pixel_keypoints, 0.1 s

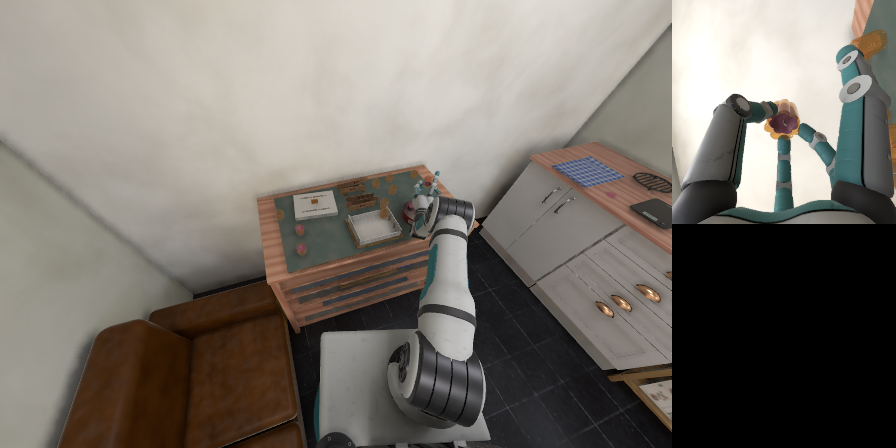R 440 -186 1084, 30 -86 42, -93 -18 31, 37, tips 0 -26 146, 89 -29 145, 15 21 146, -16 22 147, -89 -29 145. Base. Camera 899, 0 -64 -77

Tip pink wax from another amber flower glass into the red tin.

R585476516594444507584442504t500517491i500500500m493490495r509485492l500500500 B500500500
